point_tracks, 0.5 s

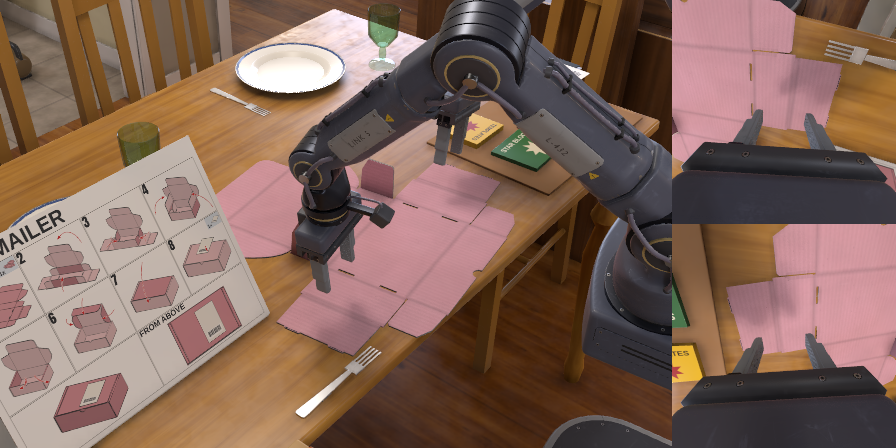R 203 -130 1624, -10 88 46, -52 35 -78, 60. L -1 68 1358, 9 70 70, -52 64 -57, 60. Base. Camera 941, 0 -80 -59
0: (458.6, 87.8, 1.569)
1: (456.9, 144.8, 1.656)
2: (438.1, 157.6, 1.593)
10: (327.0, 211.0, 1.273)
11: (320.6, 285.7, 1.335)
12: (348.0, 250.5, 1.381)
base: (0.000, 0.000, 0.000)

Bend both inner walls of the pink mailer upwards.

0: (472.6, 101.9, 1.614)
1: (473.6, 152.5, 1.708)
2: (455.5, 169.4, 1.649)
10: (321.0, 251.0, 1.265)
11: (310.1, 328.0, 1.317)
12: (338.9, 294.7, 1.367)
